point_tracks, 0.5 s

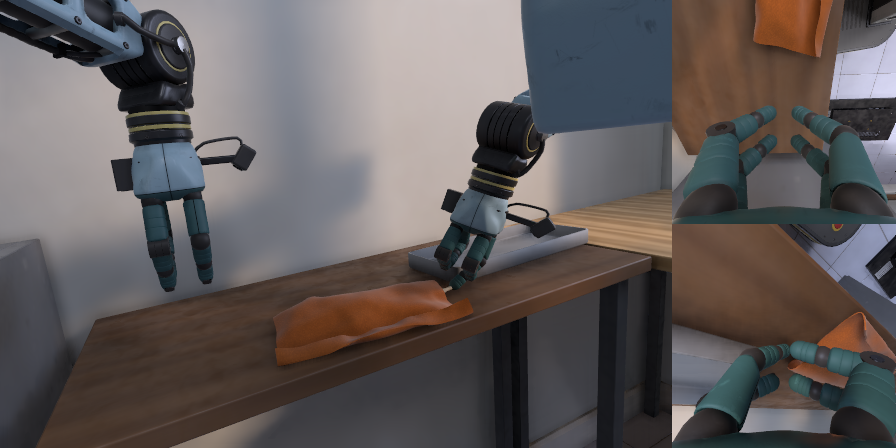R 174 82 554, -26 93 25, -51 9 -85, 0, tips 1 0 132, 19 13 106, -19 12 106, -19 -12 106. L -162 49 411, 10 98 18, 37 13 -92, 15, tips 18 15 132, 19 -16 131, -19 -16 131, -19 16 131. Base. Camera 216, -11 -98 -18
0: (483.7, 201.2, 0.523)
1: (456.2, 277.7, 0.563)
2: (452.8, 280.7, 0.546)
3: (0.001, 0.000, 0.132)
4: (0.019, 0.013, 0.106)
5: (-0.019, 0.012, 0.106)
6: (-0.019, -0.012, 0.106)
10: (164.9, 156.5, 0.389)
11: (185.6, 272.5, 0.395)
12: (185.4, 264.7, 0.427)
13: (0.018, 0.015, 0.132)
14: (0.019, -0.016, 0.131)
15: (-0.019, -0.016, 0.131)
16: (-0.019, 0.016, 0.131)
base: (0.000, 0.000, 0.000)

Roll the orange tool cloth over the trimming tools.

0: (473.8, 203.2, 0.515)
1: (446.5, 280.7, 0.554)
2: (442.8, 283.9, 0.537)
3: (0.002, 0.002, 0.131)
6: (-0.019, -0.013, 0.106)
10: (164.5, 156.6, 0.389)
11: (185.4, 272.6, 0.395)
12: (185.2, 264.8, 0.428)
13: (0.018, 0.016, 0.131)
base: (0.000, 0.000, -0.001)
